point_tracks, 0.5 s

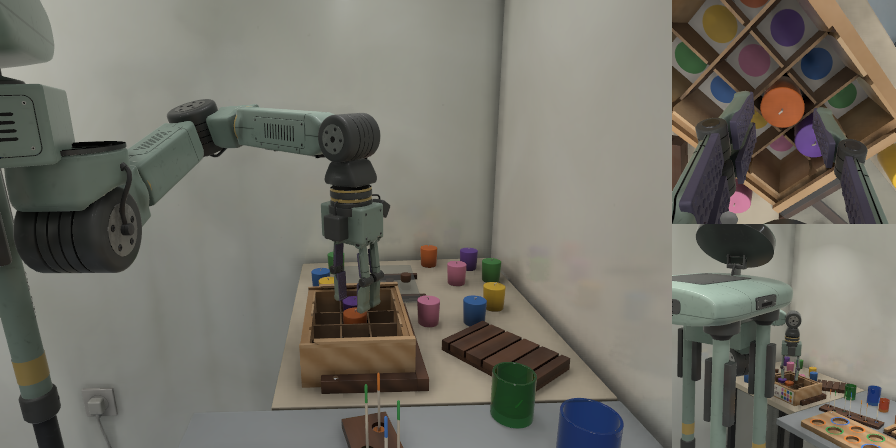R 29 110 741, 4 96 26, -74 -15 66, 46. Base. Camera 386, -4 -96 -26
0: (350.9, 219.5, 0.710)
1: (369.4, 297.4, 0.719)
2: (337.9, 287.3, 0.763)
base: (0.000, 0.000, 0.000)

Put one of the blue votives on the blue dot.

0: (334.3, 198.6, 0.783)
1: (354.7, 268.7, 0.796)
2: (320.0, 262.5, 0.833)
